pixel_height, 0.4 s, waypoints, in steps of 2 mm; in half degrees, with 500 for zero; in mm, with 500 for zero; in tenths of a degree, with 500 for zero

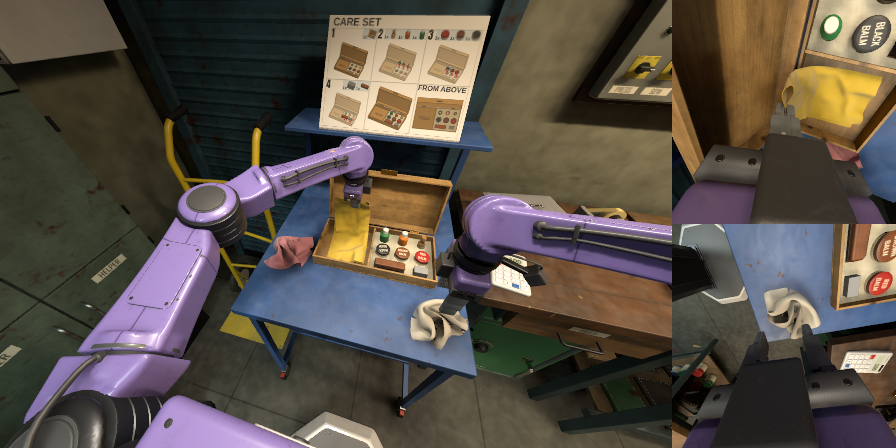R 230 429 233, 0 100 0, 25 0 97, 50. L 63 453 570, 8 95 30, -25 31 -92, 2. Base. Camera 1412, 0 69 72, 100 0 0

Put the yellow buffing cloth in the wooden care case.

R446295491 L351236445485497504498 B500500500
